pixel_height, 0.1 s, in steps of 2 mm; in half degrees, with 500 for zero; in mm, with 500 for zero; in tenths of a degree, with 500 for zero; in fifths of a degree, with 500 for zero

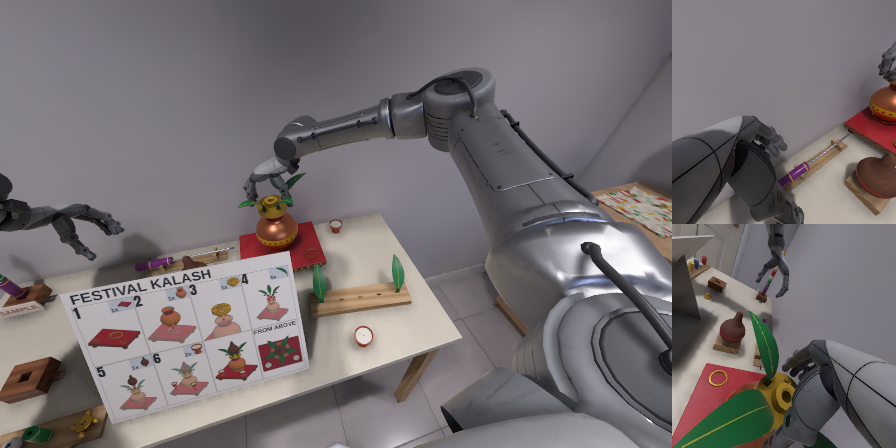R -190 460 600, -1 100 0, -99 0 14, 94, tips 10 -4 134, 25 106 135, 6 107 135, -12 107 131. L -589 473 455, 39 92 -5, 7 -8 -99, 79, tips 11 -3 134, 25 -98 136, 6 -99 135, -12 -99 131. Base. Head -26 42. Camera 1398, 0 67 74, 100 0 0

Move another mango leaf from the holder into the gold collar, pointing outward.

R270204464500500500492t500502500i500499500m500499500r500499500 L103240462500500500499t500500500i500500500m500500500r500500500 B500500500 E501500
